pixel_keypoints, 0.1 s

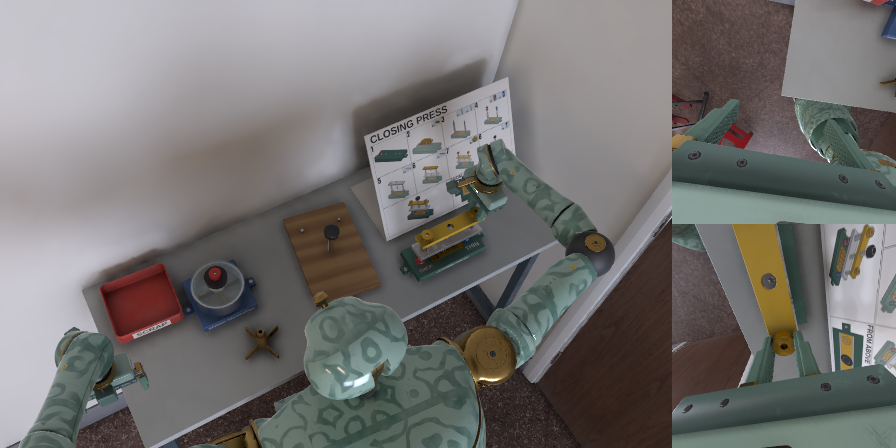R 338 -30 1703, -3 53 85, -48 -76 45, 25. L -425 328 1345, -4 53 85, 91 -34 25, 110. Base. Camera 1559, 3 -53 -85

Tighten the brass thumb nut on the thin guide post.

R648439500638486503637476497 L263721500 B500500500
